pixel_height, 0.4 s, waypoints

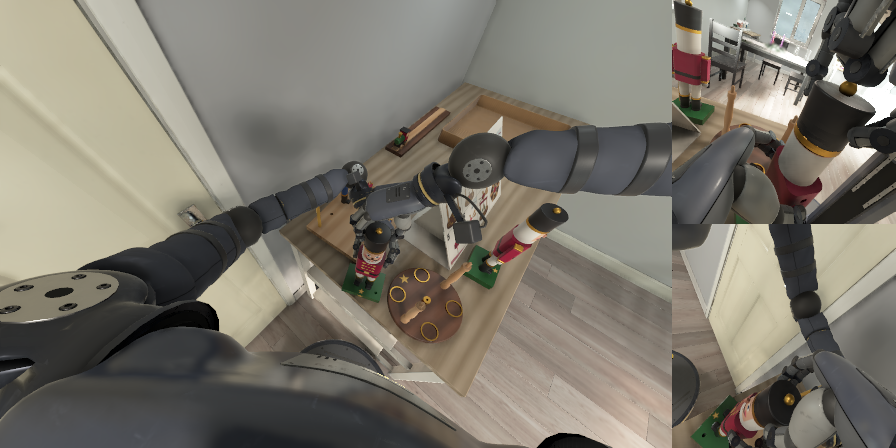R 87 399 241, 0 100 0, -99 0 15, 50, tips 15 14 124, 23 79 125, 6 79 125, -10 40 59, -22 40 54. L 90 517 246, -28 55 -78, -94 0 33, 59, tips 15 -9 124, 24 -83 125, 6 -83 125, -10 -43 56, -22 -42 51. Base. Head 17 56. Camera 695, 0 83 56, 100 0 0

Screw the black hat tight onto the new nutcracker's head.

R376234295500437500507t500497500i500503500m500504500r500500503l500500503 L371257177500500500485t501469494i499517498m500514497r500501500l500500500 B500500500
